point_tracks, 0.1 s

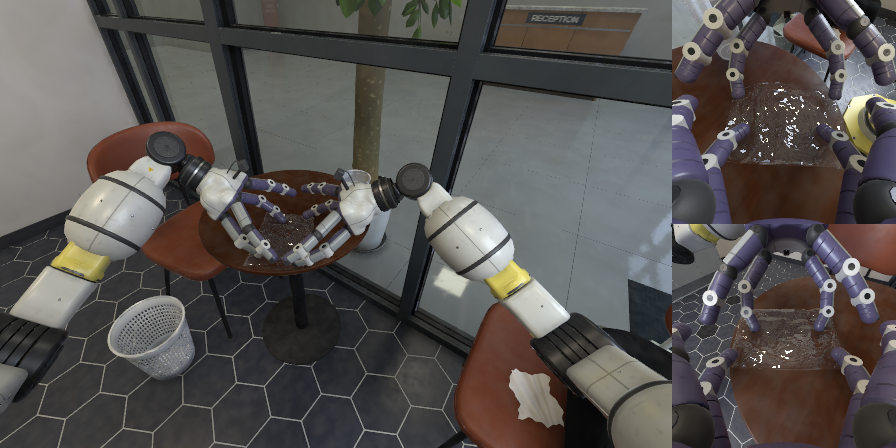R -103 11 826, -88 34 32, 5 -63 78, 202, tips 29 -153 213, 29 157 212, -29 101 234, -29 -101 234. L -162 12 838, 75 54 38, -6 62 -78, 202, tips 29 142 222, 29 -146 219, -29 -76 236, -29 74 236. Camera 1277, 0 -78 -62
0: (336.0, 212.3, 0.787)
1: (292.2, 254.9, 0.740)
2: (303.6, 204.5, 0.913)
3: (0.029, -0.153, 0.213)
4: (0.029, 0.157, 0.212)
5: (-0.029, 0.101, 0.234)
6: (-0.029, -0.101, 0.234)
10: (242.2, 203.4, 0.793)
11: (269.7, 254.4, 0.752)
12: (285.8, 205.0, 0.925)
13: (0.029, 0.142, 0.222)
14: (0.029, -0.146, 0.219)
15: (-0.029, -0.076, 0.236)
16: (-0.029, 0.074, 0.236)

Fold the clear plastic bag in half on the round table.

0: (336.0, 214.8, 0.794)
1: (292.6, 257.2, 0.747)
2: (304.1, 206.8, 0.920)
4: (0.029, 0.156, 0.212)
10: (242.7, 204.8, 0.796)
11: (270.4, 255.6, 0.756)
12: (286.0, 205.7, 0.928)
14: (0.029, -0.147, 0.219)
15: (-0.029, -0.077, 0.236)
16: (-0.029, 0.071, 0.237)
